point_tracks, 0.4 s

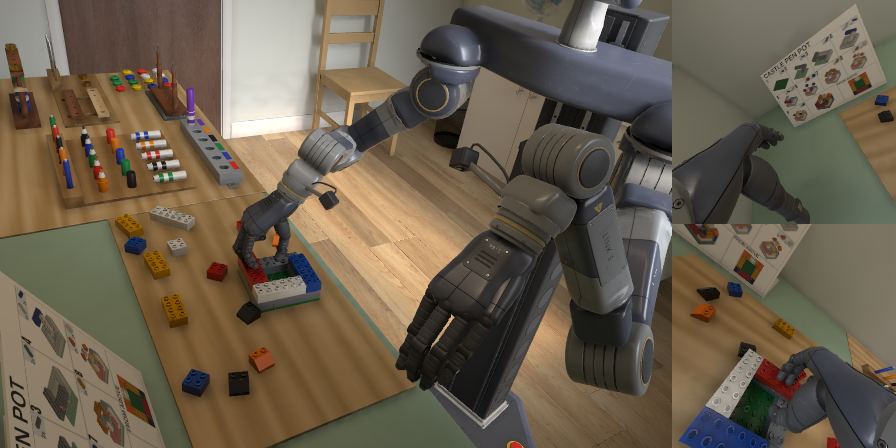R -138 67 1040, -8 82 57, -90 19 -39, 35, tips 15 21 124, 23 70 124, 6 71 123, -10 40 66, -21 39 59. L 120 131 607, -12 82 55, 74 -30 61, 96, tips 15 12 123, 21 -106 124, 4 -106 125, -13 -107 122, -28 -104 102. Base. Camera 718, 12 -82 -55
0: (263.9, 205.9, 0.972)
1: (277.3, 254.8, 1.051)
2: (250.3, 260.8, 1.030)
3: (0.015, 0.021, 0.124)
4: (0.023, 0.070, 0.124)
5: (0.006, 0.071, 0.123)
6: (-0.010, 0.040, 0.066)
7: (-0.021, 0.039, 0.059)
10: (468.1, 255.3, 0.541)
11: (470.8, 318.2, 0.642)
12: (407.2, 362.6, 0.572)
13: (0.015, 0.012, 0.123)
14: (0.021, -0.106, 0.124)
15: (0.004, -0.106, 0.125)
16: (-0.013, -0.107, 0.122)
17: (-0.028, -0.104, 0.102)
base: (0.000, 0.000, 0.000)

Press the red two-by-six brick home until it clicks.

0: (260.1, 215.6, 0.980)
1: (277.0, 262.1, 1.061)
2: (248.0, 269.7, 1.039)
4: (0.024, 0.075, 0.126)
5: (0.006, 0.075, 0.127)
6: (-0.010, 0.040, 0.065)
10: (466.3, 255.7, 0.540)
11: (469.5, 318.5, 0.642)
12: (405.7, 363.0, 0.572)
